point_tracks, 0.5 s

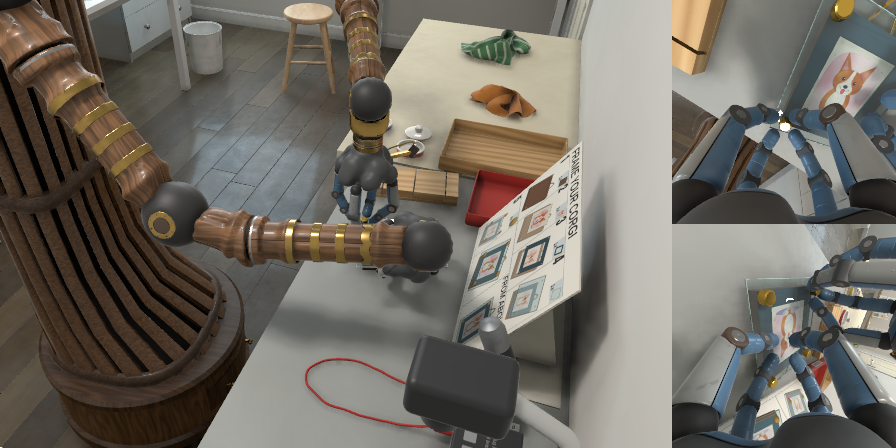R 138 48 1165, -1 5 100, 70 -71 4, 28, tips 0 -23 178, 24 0 179, 0 24 179, -24 0 179. L 60 -16 1253, -2 78 63, 93 25 -28, 27, tips 0 23 178, 23 0 179, 0 -23 179, -23 0 178. Base. Camera 822, 2 -77 -63
0: (410.6, 246.1, 1.045)
1: (394.2, 254.9, 1.164)
2: (410.6, 238.2, 1.166)
3: (0.000, -0.023, 0.178)
4: (0.024, 0.000, 0.179)
5: (0.000, 0.024, 0.179)
6: (-0.024, 0.000, 0.179)
10: (365.0, 170.1, 1.177)
11: (372.3, 218.2, 1.246)
12: (352.3, 213.0, 1.259)
13: (0.000, 0.023, 0.178)
14: (0.023, 0.000, 0.179)
15: (0.000, -0.023, 0.179)
16: (-0.023, 0.000, 0.178)
base: (0.000, 0.000, 0.000)

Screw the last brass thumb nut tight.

0: (409.5, 249.6, 1.053)
1: (391.1, 259.2, 1.171)
2: (410.4, 240.0, 1.174)
3: (0.000, -0.031, 0.182)
6: (-0.044, -0.011, 0.185)
10: (365.5, 170.4, 1.176)
11: (371.2, 212.4, 1.262)
12: (354.2, 219.4, 1.242)
13: (0.000, 0.023, 0.179)
16: (-0.023, 0.000, 0.179)
